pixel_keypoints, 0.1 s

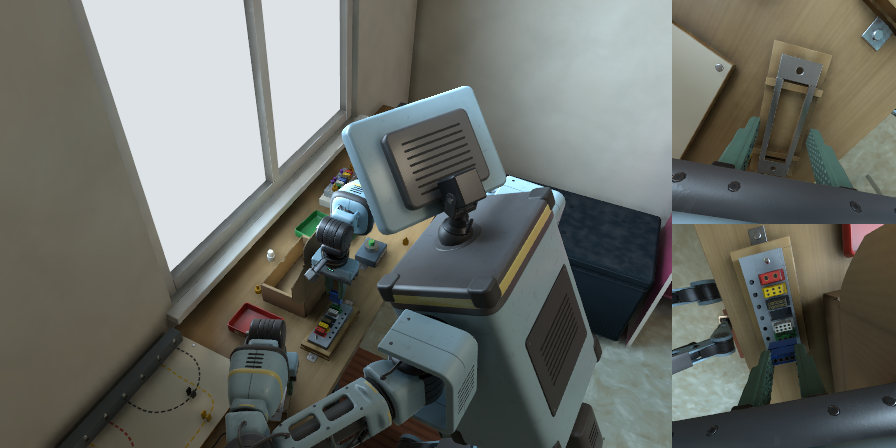R -1 177 1366, 1 74 67, -88 -31 35, 25. L -141 393 1244, 2 75 66, 100 5 -8, 54. Base. Camera 1941, -1 -74 -67

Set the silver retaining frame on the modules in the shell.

R493571497496619500490615494 L435700500 B500500500
